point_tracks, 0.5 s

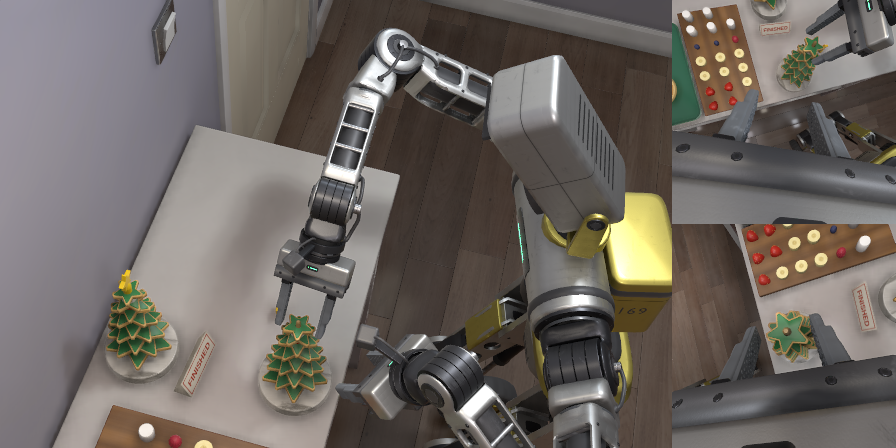R -55 154 1502, -24 90 37, -94 -31 14, 56. L 34 205 1312, -48 11 87, 66 -61 44, 55. Base. Camera 1564, 6 -55 -84
0: (317.7, 253.8, 1.457)
1: (322.5, 329.8, 1.497)
2: (277.1, 314.1, 1.507)
10: (408.3, 375.6, 1.208)
11: (377.6, 355.0, 1.329)
12: (341.9, 392.6, 1.296)
base: (0.000, 0.000, 0.000)

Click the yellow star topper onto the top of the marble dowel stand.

0: (321.6, 222.0, 1.479)
1: (325.2, 295.9, 1.523)
2: (284.4, 282.6, 1.531)
10: (408.3, 375.7, 1.208)
11: (377.6, 355.1, 1.329)
12: (341.9, 392.6, 1.296)
